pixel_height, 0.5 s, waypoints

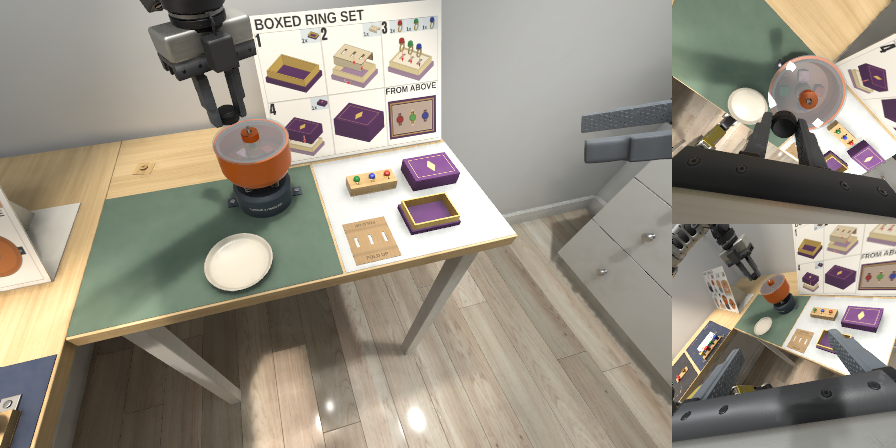R 269 190 270, -80 46 39, 54 28 79, 110. L -163 257 420, 0 100 -1, 73 0 68, 31. Base. Camera 481, 0 78 62, 100 0 0

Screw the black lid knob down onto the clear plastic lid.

R596133291 L242110204501484500469 B500500500
